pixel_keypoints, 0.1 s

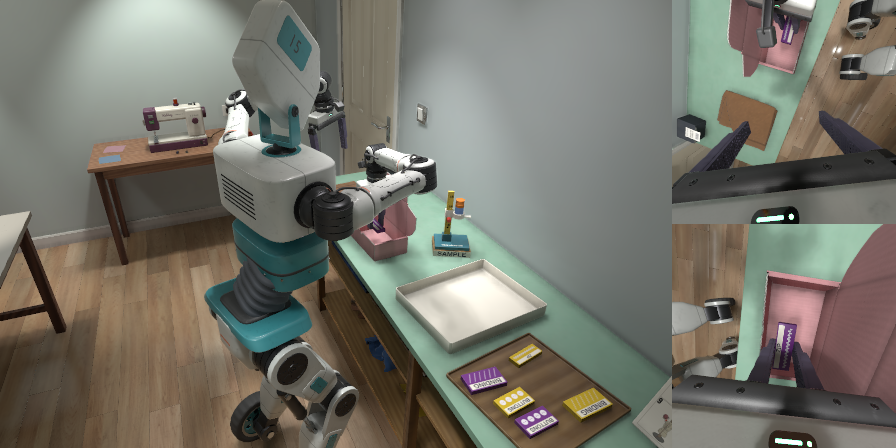R 138 -2 1636, 2 87 48, 92 -21 33, 31. L -16 -255 1679, 13 80 58, -66 50 -55, 128. Base. Camera 896, -2 -87 -49

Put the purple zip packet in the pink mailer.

R538449508532496509542493507 L490347500480406500508380500 B500500500
